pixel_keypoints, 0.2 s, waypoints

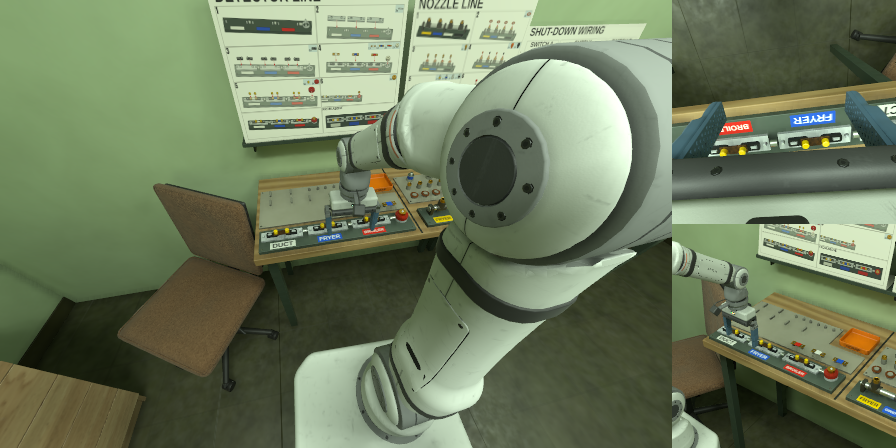R 42 11 626, 0 69 72, -99 11 -11, 110. Camera 627, 0 -69 -72

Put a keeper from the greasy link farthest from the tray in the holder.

R516454500529502497498507503
